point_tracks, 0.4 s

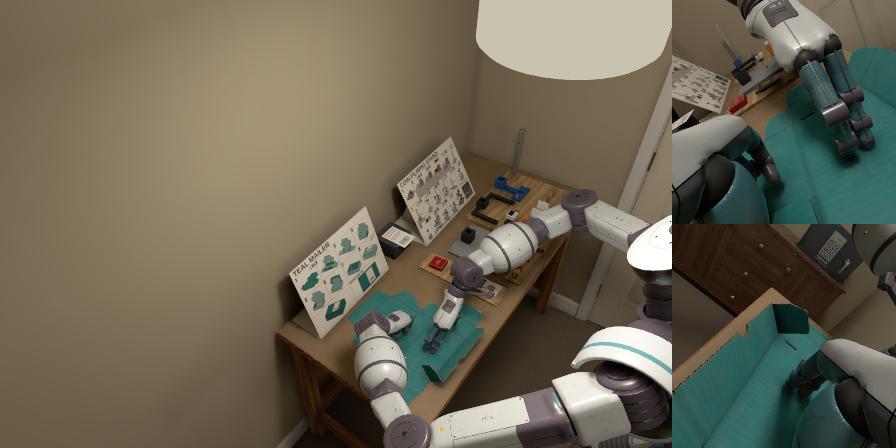R 373 387 1753, 0 71 71, -66 53 -54, 119, tips 22 -11 151, 30 130 153, 6 130 154. L 227 403 1765, 14 68 72, -60 64 -48, 28, tips 24 -24 134, 25 -92 135, 8 -54 93. Base. Camera 1493, -8 -74 -66
0: (447.5, 314.1, 1.668)
1: (452.6, 321.4, 1.790)
2: (430.9, 347.3, 1.716)
3: (0.022, -0.011, 0.151)
4: (0.030, 0.130, 0.153)
5: (0.006, 0.130, 0.154)
10: (397.9, 319.4, 1.678)
11: (396.0, 342.9, 1.753)
12: (403.4, 332.6, 1.777)
13: (0.024, -0.024, 0.134)
14: (0.025, -0.092, 0.135)
15: (0.008, -0.054, 0.093)
base: (0.000, 0.000, 0.000)

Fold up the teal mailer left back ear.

0: (447.4, 316.8, 1.677)
1: (452.8, 323.9, 1.798)
2: (431.8, 349.8, 1.725)
3: (0.024, -0.008, 0.151)
4: (0.030, 0.130, 0.154)
5: (0.007, 0.129, 0.156)
10: (397.5, 319.5, 1.680)
11: (395.7, 343.1, 1.755)
12: (403.1, 332.7, 1.778)
13: (0.023, -0.025, 0.133)
base: (0.000, 0.000, -0.001)
